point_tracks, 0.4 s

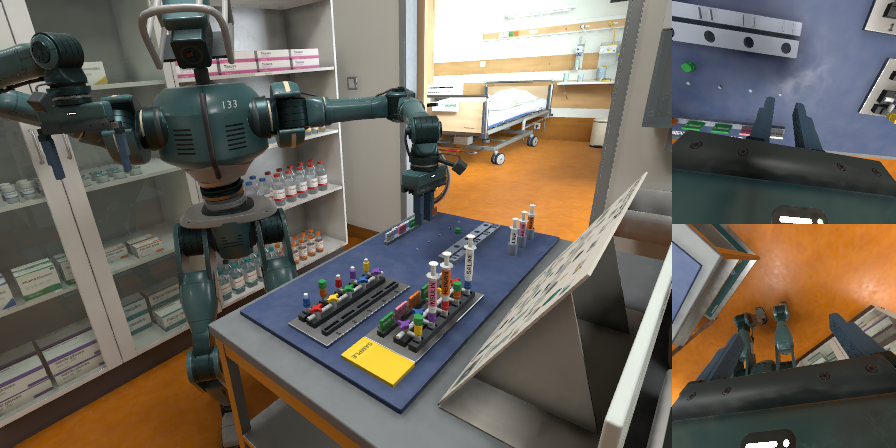R -471 -107 769, 7 93 37, -97 15 -19, 110. L 212 -16 961, 7 93 37, -75 29 -59, 25. Base. Camera 465, -7 -93 -37
0: (72.9, 103.8, 0.725)
1: (128.3, 163.8, 0.782)
2: (55.5, 172.1, 0.757)
10: (423.2, 167.9, 0.917)
11: (416.8, 218.9, 0.948)
12: (428.2, 213.7, 0.975)
base: (0.000, 0.000, 0.000)

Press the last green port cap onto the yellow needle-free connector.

0: (73.0, 103.8, 0.725)
1: (128.3, 163.9, 0.782)
2: (55.5, 172.1, 0.757)
10: (450.5, 164.8, 0.995)
11: (443.8, 212.1, 1.026)
12: (453.5, 207.3, 1.053)
